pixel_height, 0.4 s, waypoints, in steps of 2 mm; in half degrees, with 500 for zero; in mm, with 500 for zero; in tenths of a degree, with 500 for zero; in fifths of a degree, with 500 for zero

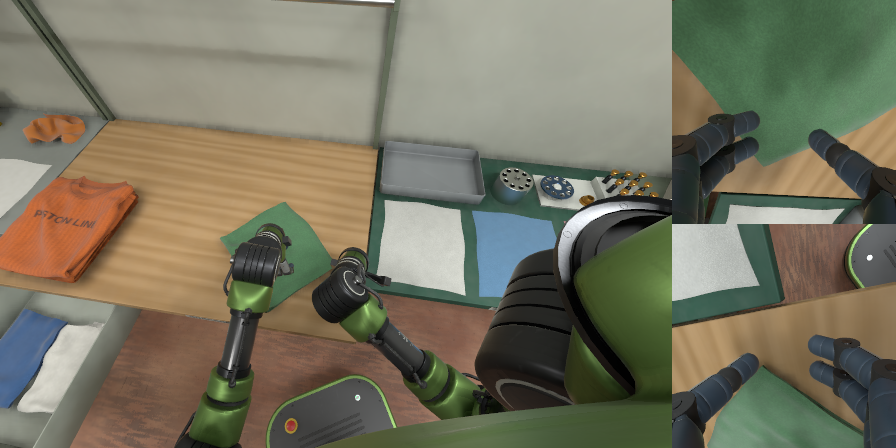R 44 696 303, 8 97 23, -28 24 -93, 39, tips 0 -29 146, 12 27 147, -12 27 147. L -133 696 366, 10 97 24, -15 -23 96, 38, tips 0 28 146, 12 -27 147, -12 -27 147. Base. Head -20 56. Camera 1602, 0 83 56, 100 0 0

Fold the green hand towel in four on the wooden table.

R334266448489458505502t500499500i500502500m500501500 L277270448490468499502t500501500i500499500m500498500 B500500500 E500500
